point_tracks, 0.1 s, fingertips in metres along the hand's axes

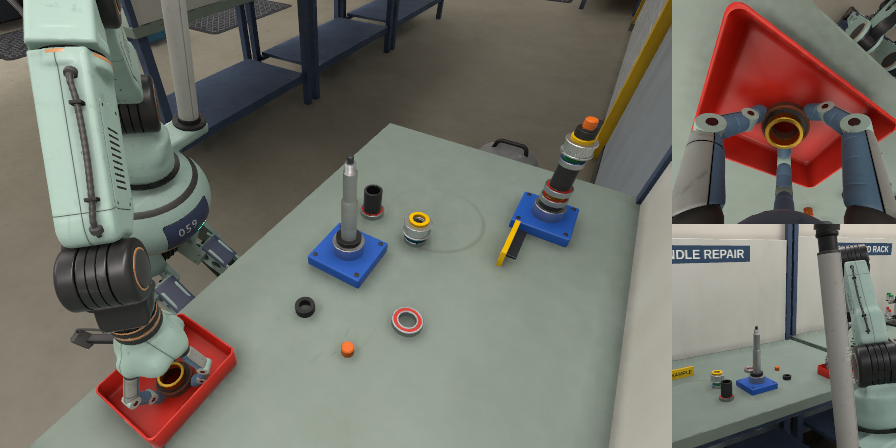R -249 238 595, 1 73 69, 52 -59 62, 46, tips 0 -30 146, 28 16 146, -27 16 146. Base. Camera 597, 0 -73 -68
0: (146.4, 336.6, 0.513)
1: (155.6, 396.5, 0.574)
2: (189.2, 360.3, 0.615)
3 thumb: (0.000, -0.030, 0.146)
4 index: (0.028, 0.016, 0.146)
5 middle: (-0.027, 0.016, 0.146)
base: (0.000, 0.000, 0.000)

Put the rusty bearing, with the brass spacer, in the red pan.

0: (146.5, 336.5, 0.513)
1: (159.2, 392.6, 0.578)
2: (186.0, 363.7, 0.611)
3 thumb: (0.000, -0.029, 0.146)
4 index: (0.027, 0.016, 0.146)
5 middle: (-0.026, 0.016, 0.146)
